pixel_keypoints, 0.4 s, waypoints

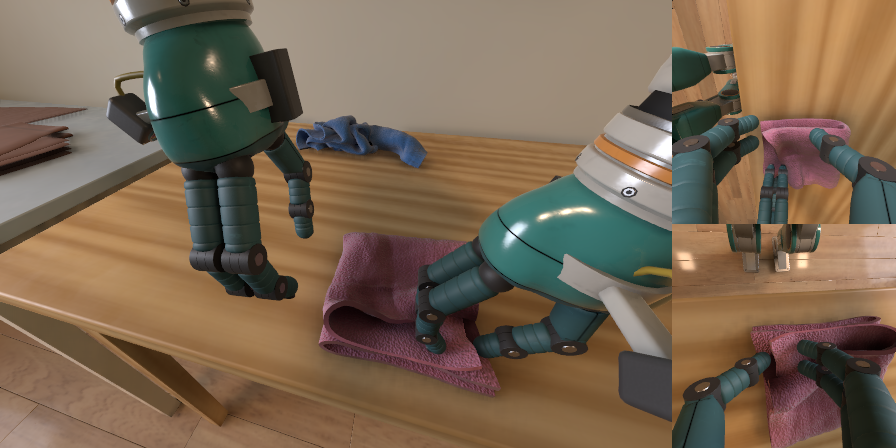R 109 95 202, -19 73 66, -95 -30 7, 26, tips 0 -22 145, 12 21 147, -12 21 147. L -40 21 202, 19 80 57, 25 -60 76, 51, tips 0 35 146, 12 -33 147, -12 -33 146. Base. Head 14 39. Camera 230, 0 -78 -63

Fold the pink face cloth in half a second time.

R763476411665664439602635450t500498499i500502500m500500499 L387301498468496506431588488t500500500i500500500m500499500 B500500500 E500500
